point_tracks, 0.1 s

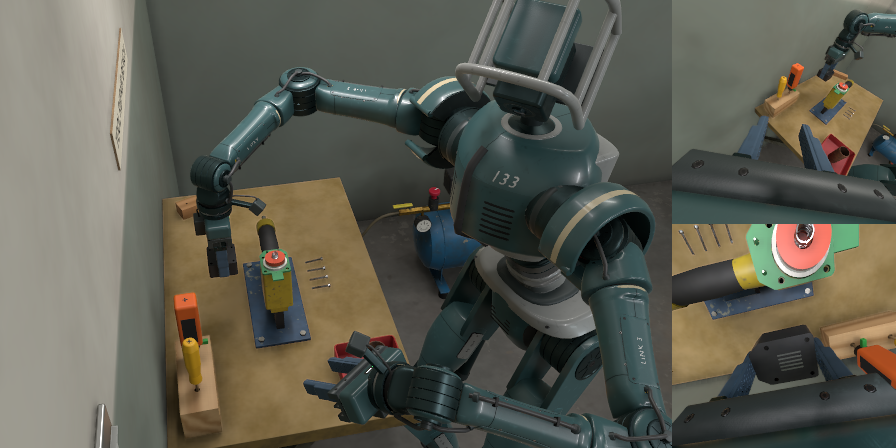R -235 71 1490, 1 79 61, 20 59 -78, 73. L -16 221 1051, -66 5 75, 64 -47 60, 44. Base. Camera 1147, -1 -79 -61
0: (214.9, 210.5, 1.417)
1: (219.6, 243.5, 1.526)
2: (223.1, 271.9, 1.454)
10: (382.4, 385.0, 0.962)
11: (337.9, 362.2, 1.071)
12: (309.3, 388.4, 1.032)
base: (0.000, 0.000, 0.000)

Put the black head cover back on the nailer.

0: (227.4, 192.9, 1.388)
1: (231.7, 229.2, 1.493)
2: (235.5, 254.3, 1.429)
10: (382.6, 385.0, 0.962)
11: (338.0, 362.2, 1.070)
12: (309.4, 388.4, 1.032)
